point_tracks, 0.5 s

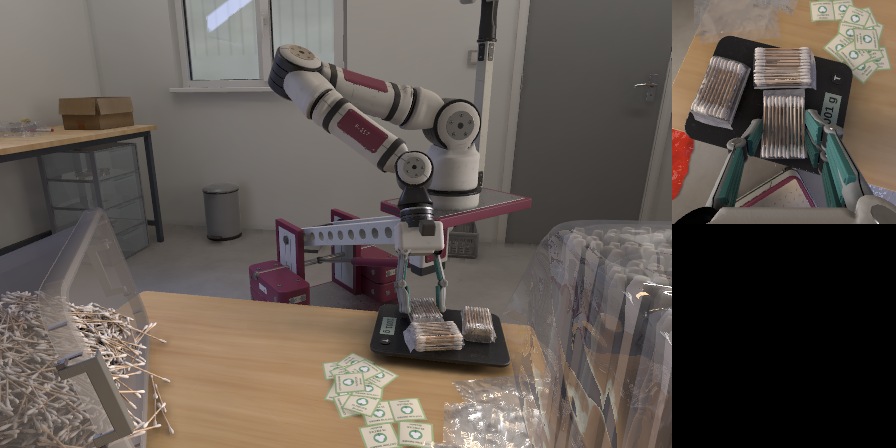R 157 143 830, 3 98 -19, -100 2 -4, 53. Camera 429, -1 -96 -29
0: (417.5, 236.7, 0.853)
1: (441.4, 301.6, 0.832)
2: (401.7, 302.6, 0.829)

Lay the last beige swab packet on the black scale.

0: (417.7, 226.2, 0.845)
1: (446.9, 291.2, 0.825)
2: (396.8, 292.6, 0.820)
